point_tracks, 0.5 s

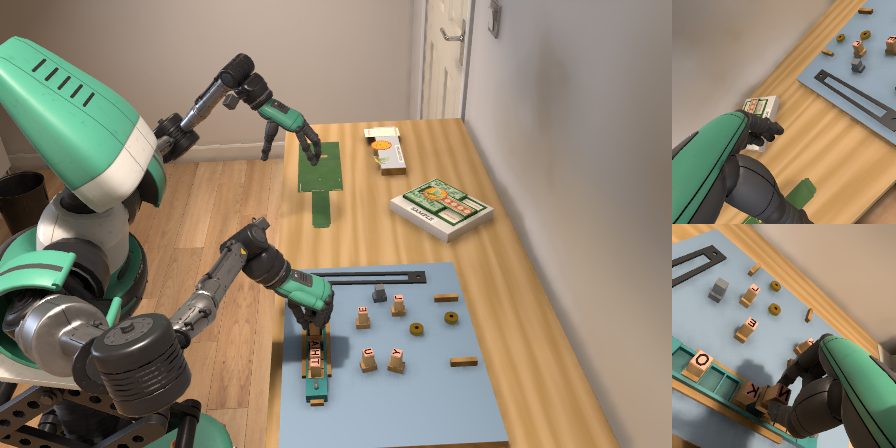R -40 183 1151, 5 83 56, 100 -6 0, 6, tips 15 32 124, 16 60 126, 7 45 62, -10 42 56, -22 42 51. L -106 -150 1408, 4 82 57, -98 -9 20, 96, tips 15 12 123, 21 -106 124, 4 -106 125, -13 -107 122, -28 -104 102. Base. Camera 899, -3 -82 -56
0: (308.8, 271.0, 1.084)
1: (306.6, 322.2, 1.151)
2: (320.4, 321.5, 1.151)
3: (0.015, 0.032, 0.124)
4: (0.016, 0.060, 0.126)
5: (0.007, 0.045, 0.062)
6: (-0.010, 0.042, 0.056)
7: (-0.022, 0.042, 0.051)
10: (283.9, 108.0, 1.340)
11: (264.0, 155.2, 1.419)
12: (313.1, 158.8, 1.397)
13: (0.015, 0.012, 0.123)
14: (0.021, -0.106, 0.124)
15: (0.004, -0.106, 0.125)
16: (-0.013, -0.107, 0.122)
17: (-0.028, -0.104, 0.102)
base: (0.000, 0.000, 0.000)

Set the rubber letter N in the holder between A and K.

0: (309.3, 280.4, 1.096)
1: (308.6, 330.5, 1.163)
2: (319.3, 329.9, 1.163)
3: (0.016, 0.042, 0.121)
4: (0.017, 0.050, 0.123)
5: (0.006, 0.045, 0.062)
6: (-0.010, 0.042, 0.057)
7: (-0.021, 0.041, 0.051)
10: (284.0, 108.0, 1.340)
11: (264.0, 155.3, 1.419)
12: (313.2, 158.9, 1.397)
